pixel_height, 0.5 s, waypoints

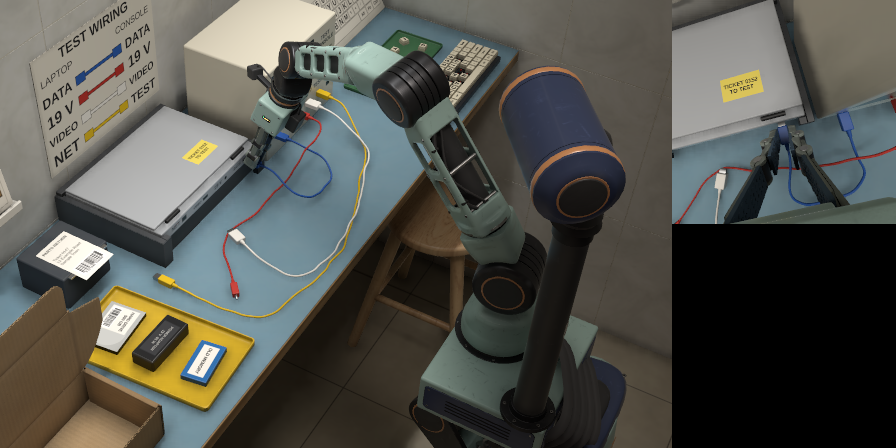R -111 1335 1652, -32 93 17, 49 0 87, 16. Base. Camera 1412, 2 68 74, 100 -4 0

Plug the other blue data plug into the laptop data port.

R249152077500500500484
